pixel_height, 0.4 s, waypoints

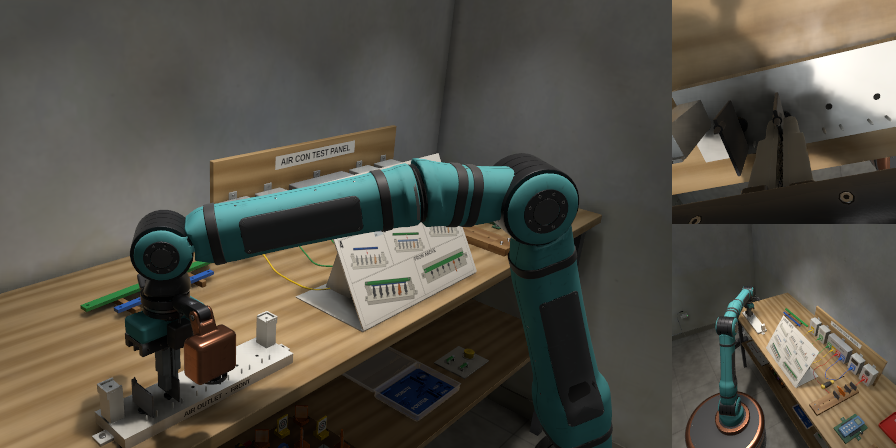R -220 594 834, 0 100 -1, 67 0 74, 2. Base. Camera 649, 2 36 93, 100 -6 0

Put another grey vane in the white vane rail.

R167381050500500500498 B500500500
